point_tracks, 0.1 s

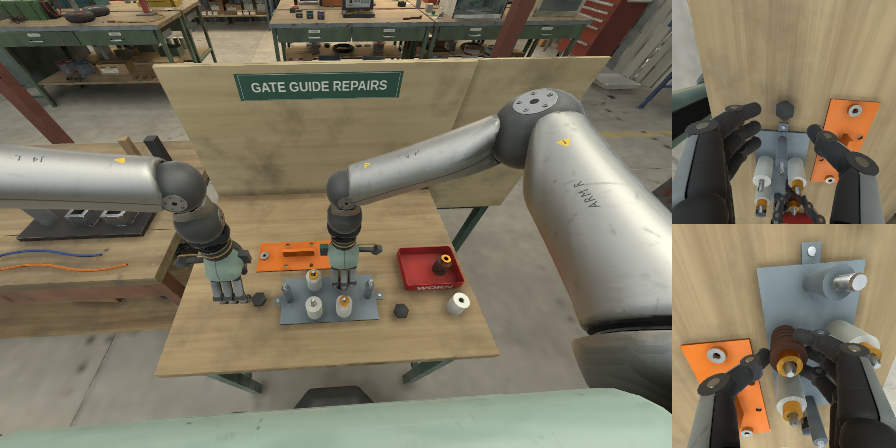R 18 141 688, 0 68 73, 6 73 -68, 36, tips 0 -23 143, 23 19 144, 0 31 146, -23 20 145. L -236 145 598, -1 64 77, -5 -76 64, 53, tips 0 36 145, 23 -34 147, 0 -35 147, -23 -35 147. Base. Camera 1524, 0 -64 -77
0: (342.3, 247.0, 0.600)
1: (340.6, 264.3, 0.707)
2: (342.0, 281.6, 0.669)
3: (0.000, -0.023, 0.143)
4: (0.023, 0.019, 0.144)
5: (0.000, 0.031, 0.146)
6: (-0.023, 0.020, 0.145)
10: (222.2, 255.6, 0.506)
11: (242.1, 268.7, 0.621)
12: (236.0, 296.2, 0.574)
13: (0.000, 0.036, 0.145)
14: (0.023, -0.034, 0.147)
15: (0.000, -0.035, 0.147)
16: (-0.023, -0.035, 0.147)
base: (0.000, 0.000, 0.000)

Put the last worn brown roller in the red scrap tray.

0: (342.2, 247.4, 0.599)
1: (340.7, 266.9, 0.701)
2: (341.8, 279.5, 0.673)
3: (0.000, -0.004, 0.136)
4: (0.023, 0.014, 0.143)
5: (0.000, 0.009, 0.141)
6: (-0.023, 0.013, 0.143)
10: (222.1, 255.7, 0.505)
11: (242.1, 268.6, 0.621)
12: (235.9, 296.5, 0.573)
13: (0.000, 0.037, 0.145)
14: (0.023, -0.035, 0.147)
